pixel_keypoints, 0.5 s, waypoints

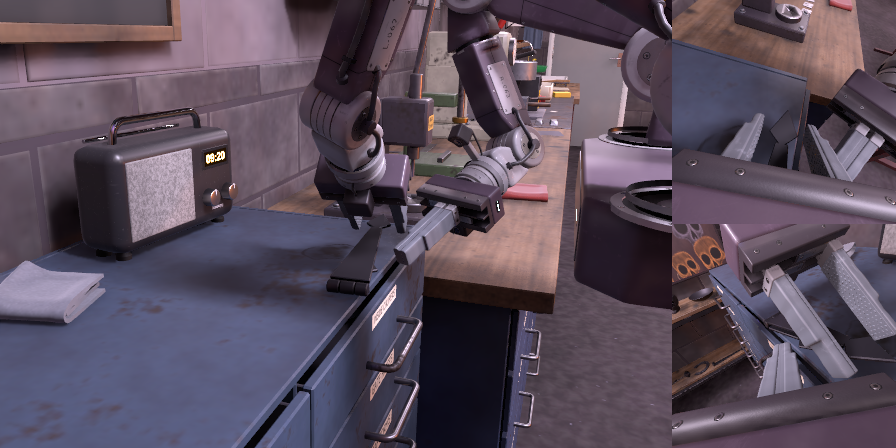R 92 37 835, -68 56 -47, -67 -22 71, 0. L 60 -5 897, 21 44 87, 96 8 -28, 54. Camera 300, 1 -96 -29

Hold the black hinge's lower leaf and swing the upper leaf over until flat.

R608465507 L525404485559474490522470483
